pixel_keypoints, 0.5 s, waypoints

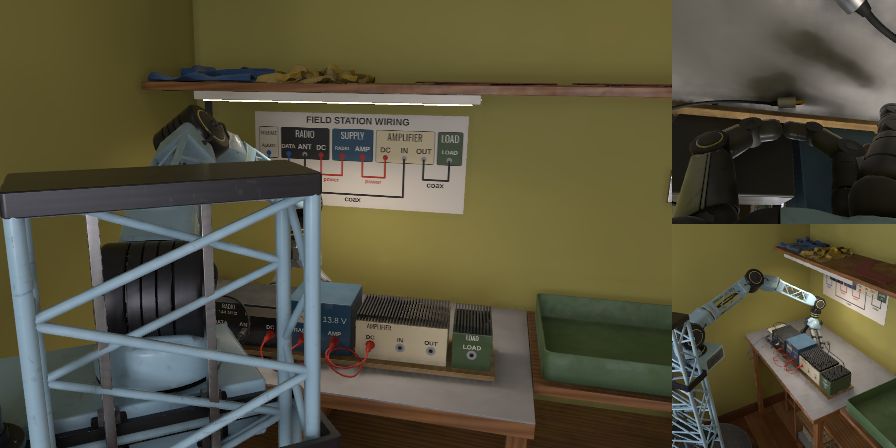R -101 219 1585, -5 99 -14, 99 3 -13, 0, tips 0 -15 157, 30 122 159, 0 9 158, -30 122 159. Base. Camera 636, 1 -97 -24

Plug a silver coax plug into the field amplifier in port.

R462561496456629498466629498t500499502i500502498m500504502r500502498 B500500500
